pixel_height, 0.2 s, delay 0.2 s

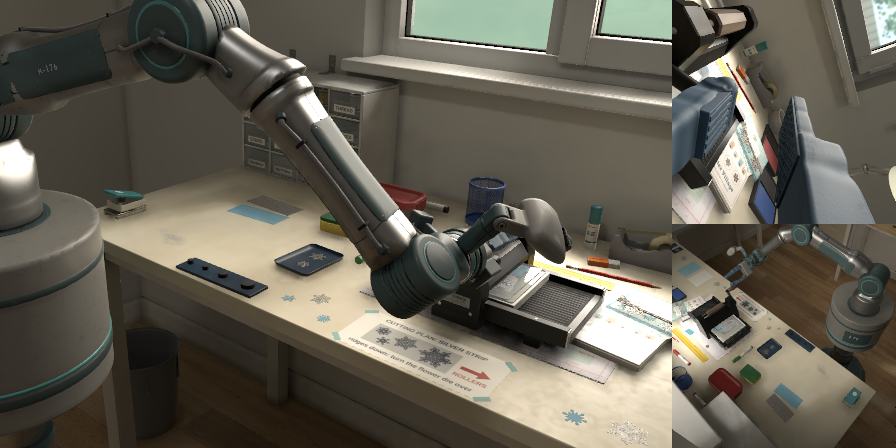R 248 352 852, 60 10 79, 54 -78 -31, 34. Base. Camera 558, 1 38 93, 100 -4 0

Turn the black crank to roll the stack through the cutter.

R494276136435480428501 B500500500
